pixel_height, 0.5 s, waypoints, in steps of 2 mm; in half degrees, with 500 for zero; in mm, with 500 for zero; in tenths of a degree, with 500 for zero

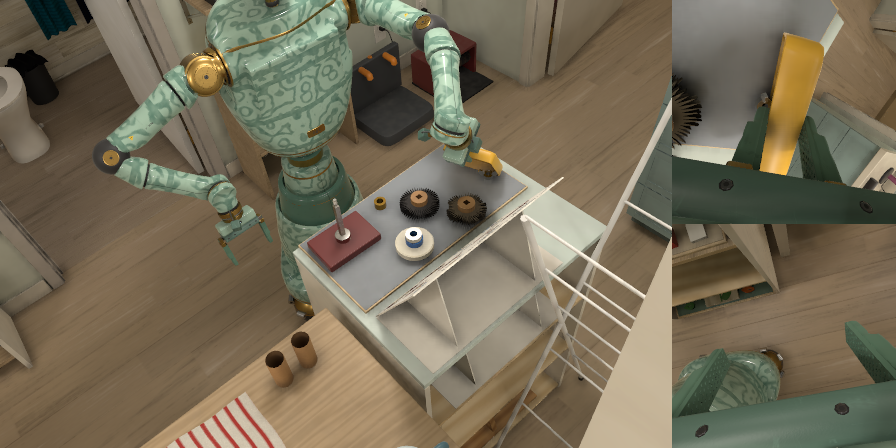R -456 1328 1059, 22 93 -28, -80 1 -60, 110. L 175 1086 1114, 29 84 45, 45 -54 71, 29. Base. Camera 2113, -12 76 64, 99 15 0

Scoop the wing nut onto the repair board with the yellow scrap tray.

R251248393 L472147513500500499490 B500500500
